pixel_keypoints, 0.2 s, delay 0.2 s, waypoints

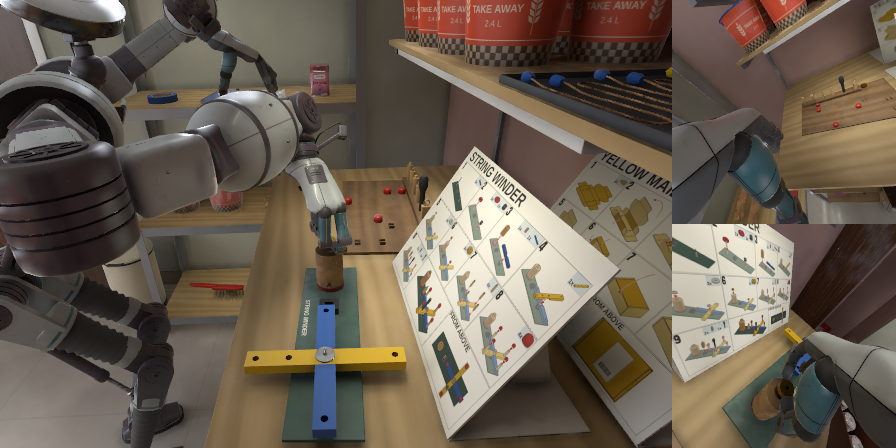R -16 42 782, 3 88 48, 33 44 -84, 15, tips 19 33 134, 31 81 135, 9 56 86. L -243 -354 1111, 2 88 47, -91 21 -35, 119, tips 21 14 152, 30 -130 154, 6 -130 154. Camera 1406, -2 -88 -47

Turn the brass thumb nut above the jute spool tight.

R488446500489527493493535507t492510499i507489498m500500499 L406237500
